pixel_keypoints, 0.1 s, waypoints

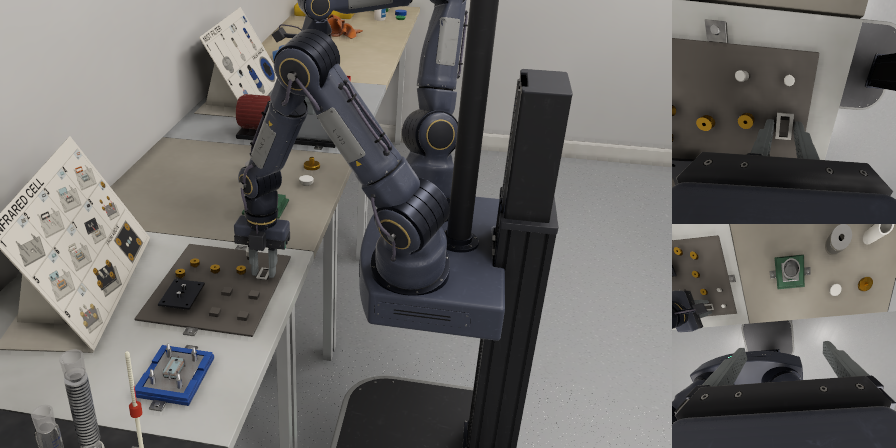R -46 -287 1682, -1 87 50, 20 -48 85, 110. L -159 101 1593, -2 86 50, 98 11 -17, 29. Base. Camera 900, 1 -87 -50

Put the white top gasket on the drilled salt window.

R479238500473329500485300500 L425496501436569501419565500 B500500500
